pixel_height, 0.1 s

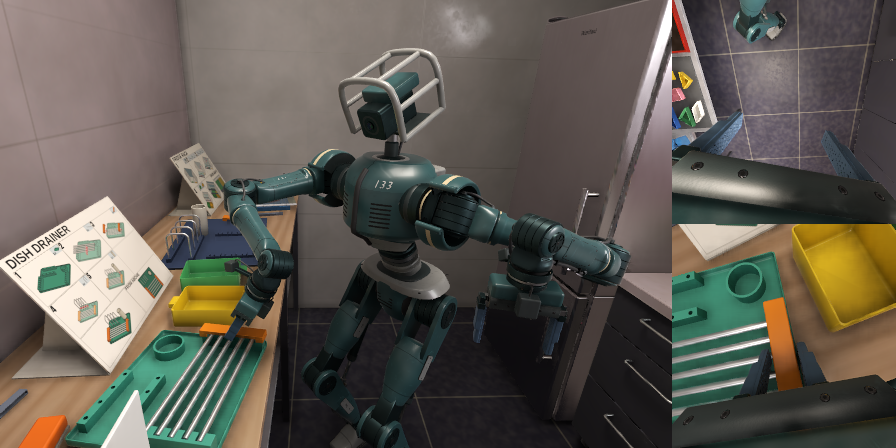R -224 550 737, -50 86 6, 13 0 99, 37. L 335 432 565, 0 100 0, 97 0 -24, 110. Base. Camera 604, 1 35 93, 100 -3 0

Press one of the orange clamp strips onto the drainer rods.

R233327054500500499508 L511339172 B500500500
